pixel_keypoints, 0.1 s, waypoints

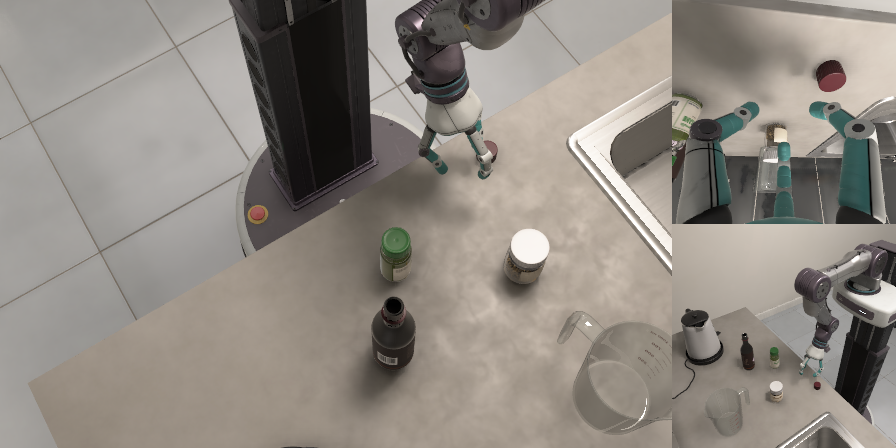R 183 -89 1254, 30 67 68, 95 -24 -18, 56, tips 0 -35 123, 30 18 123, -30 17 123. Camera 1195, -6 -40 -92

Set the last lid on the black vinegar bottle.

R636279517626386518679352523t500500500i500500500m501500500
